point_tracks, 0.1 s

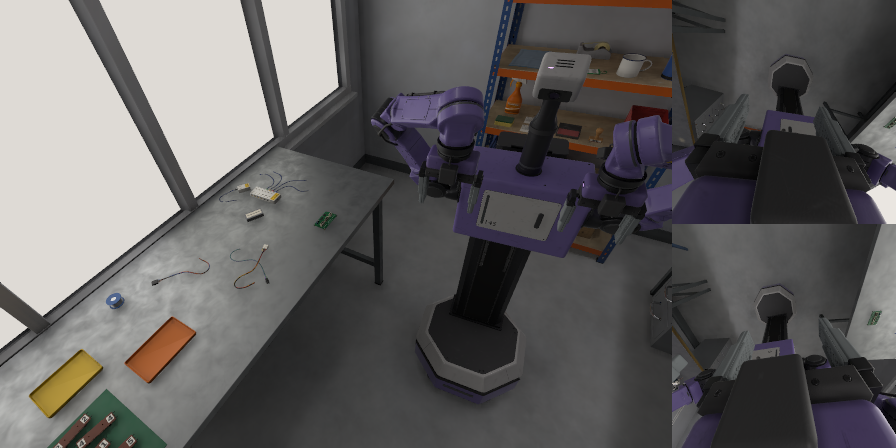R 245 -52 789, 10 71 69, -90 -23 36, 94. L 532 12 747, 10 71 69, -90 -23 37, 94. Base. Camera 1074, -10 -71 -69
0: (452.8, 153.2, 0.706)
1: (472.4, 204.8, 0.768)
2: (420.1, 194.1, 0.810)
10: (615.1, 183.2, 0.663)
11: (558.5, 222.2, 0.767)
12: (621.8, 235.3, 0.726)
base: (0.000, 0.000, 0.000)

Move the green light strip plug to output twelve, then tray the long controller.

0: (451.8, 153.0, 0.707)
1: (471.6, 204.6, 0.770)
2: (419.4, 193.9, 0.811)
10: (613.8, 182.6, 0.664)
11: (557.6, 221.7, 0.768)
12: (620.8, 234.7, 0.727)
base: (0.066, -0.003, -0.112)
